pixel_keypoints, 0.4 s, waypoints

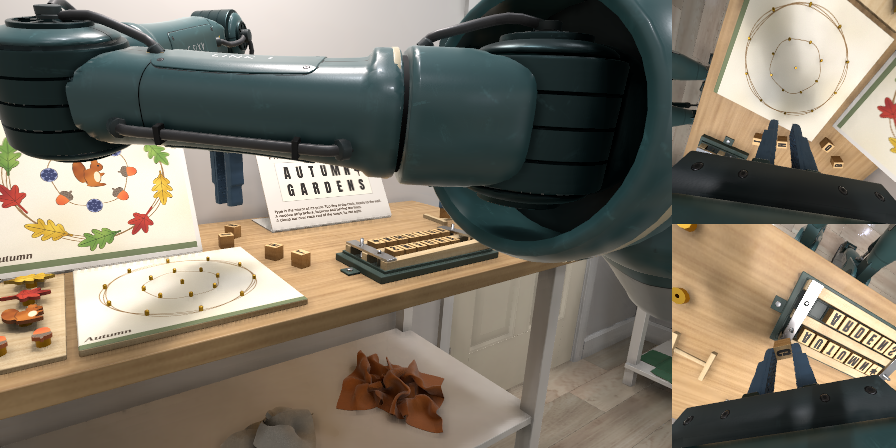R 202 -44 801, -1 97 24, -31 23 -92, 23. L -151 -40 614, 1 97 25, -75 -16 65, 18. Base. Camera 234, 2 -97 -25

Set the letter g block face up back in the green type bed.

R628372421619477411626480436 L387325500 B500500500
